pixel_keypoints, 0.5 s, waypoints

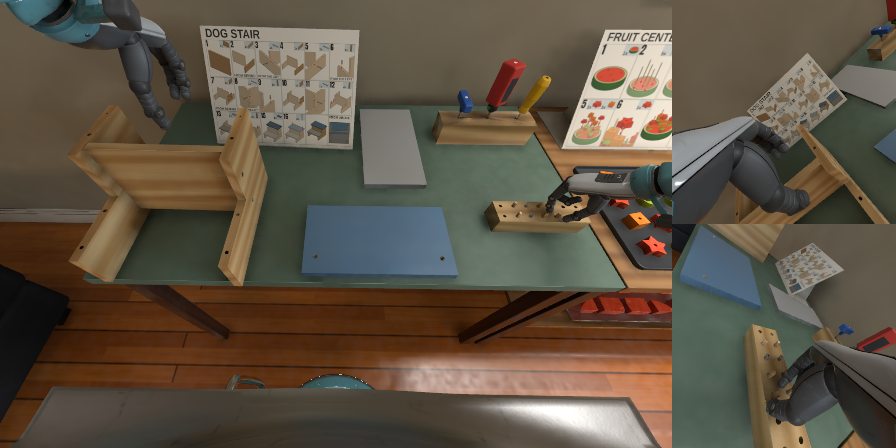R 517 -27 628, 0 55 83, -70 -60 40, 11, tips 15 28 124, 15 65 126, 6 43 74. L -238 -174 394, 0 57 82, -1 82 -57, 59, tips 16 -9 124, 21 -83 125, 4 -83 125. Base. Camera 1368, 0 -56 -83

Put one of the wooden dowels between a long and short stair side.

R763427500725485503716478497t500509500i502489500m501500500 L283167501327343504345299497t500500500i500500500m500500500 B500500500
